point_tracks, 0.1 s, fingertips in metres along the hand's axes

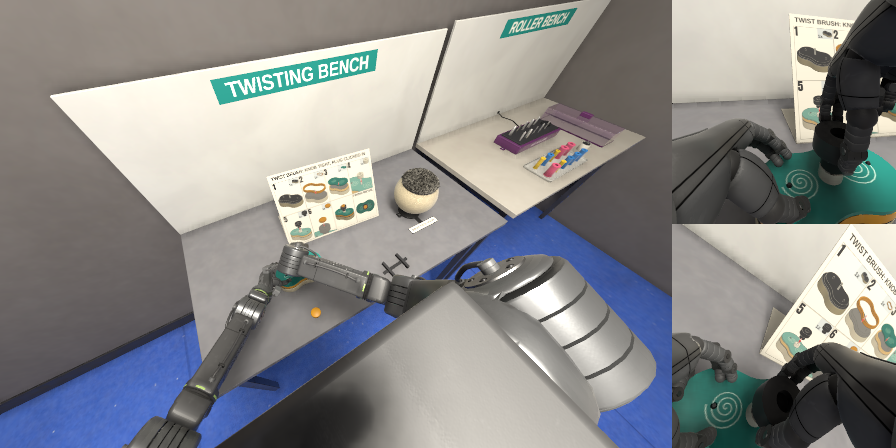R -134 128 770, 0 62 78, -13 -78 62, 48, tips 12 7 105, 20 68 106, 4 68 106, -8 34 48, -18 34 43. L -178 174 782, 56 8 83, 54 72 -44, 41, tips 14 -13 104, 20 -67 105, 6 -67 105, -8 -34 56, -17 -33 50. Base. Head -31 52. Camera 790, 0 -62 -79
0: (290.4, 240.7, 0.676)
1: (296.2, 269.2, 0.749)
2: (295.8, 251.8, 0.791)
3 thumb: (0.012, 0.007, 0.105)
4 index: (0.020, 0.068, 0.106)
5 middle: (0.004, 0.068, 0.106)
6 ring: (-0.008, 0.034, 0.048)
7 little: (-0.018, 0.034, 0.043)
10: (254.6, 276.7, 0.683)
11: (287.9, 280.1, 0.768)
12: (280.2, 265.8, 0.795)
13 thumb: (0.014, -0.013, 0.104)
14 index: (0.020, -0.067, 0.105)
15 middle: (0.006, -0.067, 0.105)
16 ring: (-0.008, -0.034, 0.056)
17 little: (-0.017, -0.033, 0.050)
base: (0.000, 0.000, 0.000)
head: (-0.546, 0.907)

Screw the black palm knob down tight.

0: (290.2, 240.7, 0.676)
1: (301.3, 267.4, 0.753)
2: (290.2, 253.3, 0.787)
3 thumb: (0.012, 0.005, 0.105)
4 index: (0.020, 0.068, 0.105)
5 middle: (0.004, 0.069, 0.106)
10: (255.5, 278.0, 0.689)
11: (288.5, 282.0, 0.774)
12: (280.1, 266.6, 0.803)
13 thumb: (0.003, -0.008, 0.104)
15 middle: (0.004, -0.069, 0.106)
16 ring: (-0.009, -0.034, 0.056)
head: (-0.545, 0.907)
